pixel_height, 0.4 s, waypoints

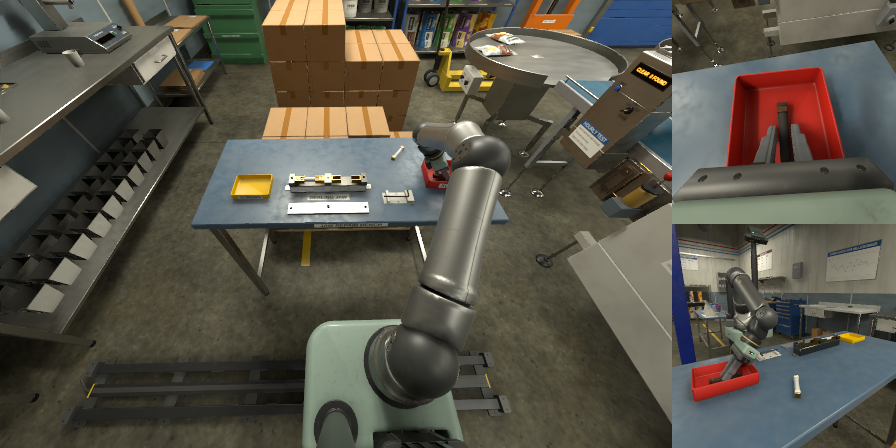R 441 612 679, 64 77 -4, -7 1 -100, 20. Base. Camera 633, 0 81 58, 100 0 0

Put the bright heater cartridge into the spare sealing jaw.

R446172028500500500506 B500500500
